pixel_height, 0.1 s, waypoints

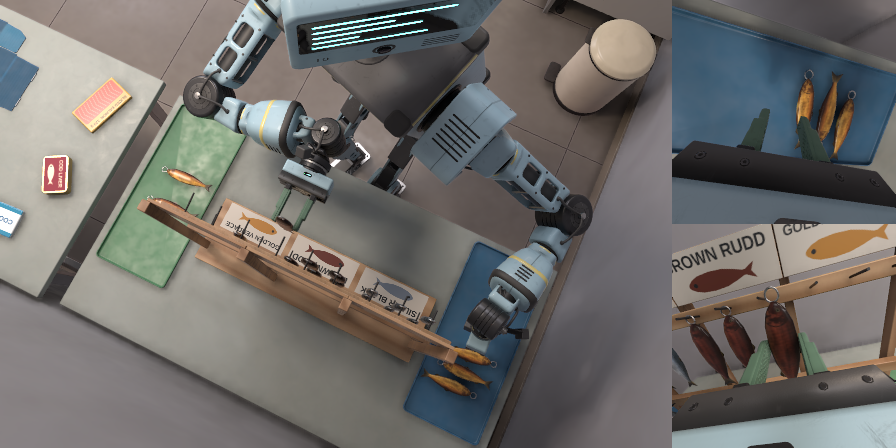R -102 1101 214, -43 0 -90, -90 1 43, 40. L 377 1372 -39, 17 96 -22, -45 -13 -88, 40. Base. Camera 1447, 0 98 19, 100 0 0

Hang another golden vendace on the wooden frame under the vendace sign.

R286220345500500500498 L475351076518488513500 B500500500
